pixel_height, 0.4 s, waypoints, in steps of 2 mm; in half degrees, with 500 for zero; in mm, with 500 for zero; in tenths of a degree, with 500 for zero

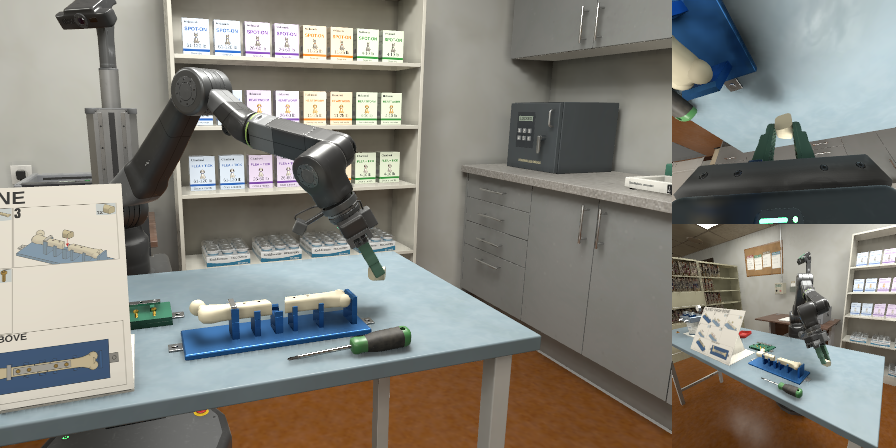R 79 298 970, 50 87 6, -12 1 99, 23. Base. Camera 1227, 0 21 98, 100 -1 0

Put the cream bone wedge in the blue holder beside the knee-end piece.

R311255488501483500496 B500500500
